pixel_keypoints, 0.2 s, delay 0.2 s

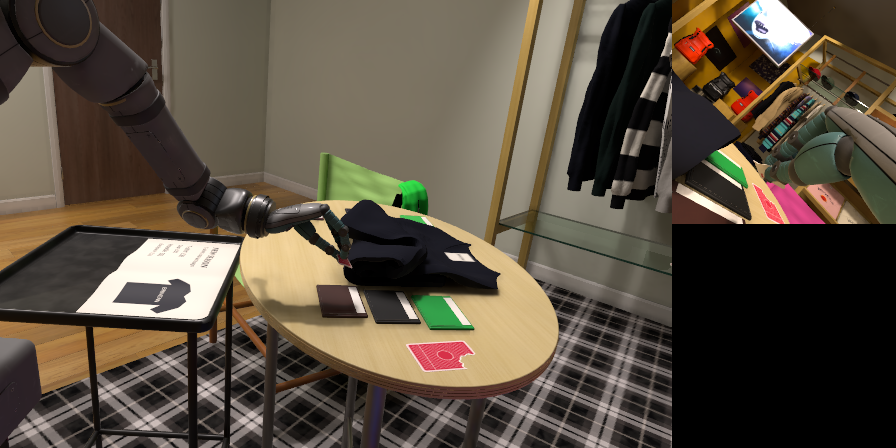R 6 42 723, 65 75 13, 74 -60 -30, 0, tips 12 34 106, 19 43 106, 4 43 106. Camera 1145, 8 -95 -31

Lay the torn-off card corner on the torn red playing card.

R506488417553597409565585406t501507498i499493497m500497499
